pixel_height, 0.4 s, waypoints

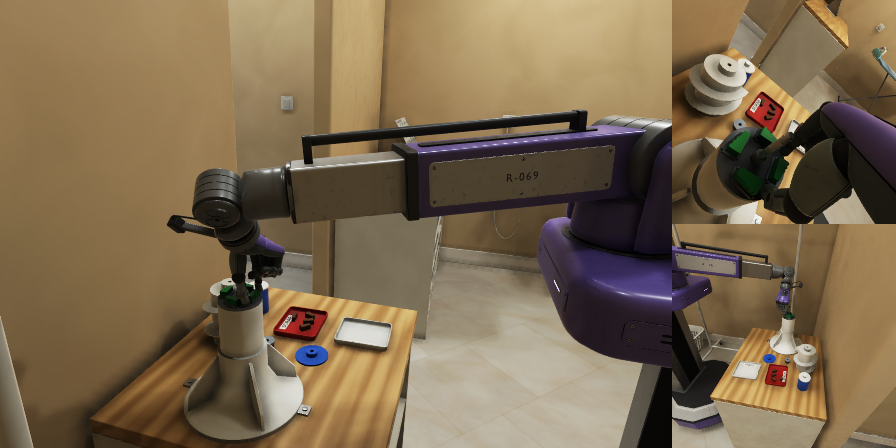R -143 348 680, 0 100 0, 29 0 96, 17, tips 15 21 122, 15 73 123, 7 33 76, -8 28 70, -18 30 62. Camera 584, 1 30 95, 100 -2 0

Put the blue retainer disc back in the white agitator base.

R250266284500500500499t500501500i500500500m500501506r500503507l500501506
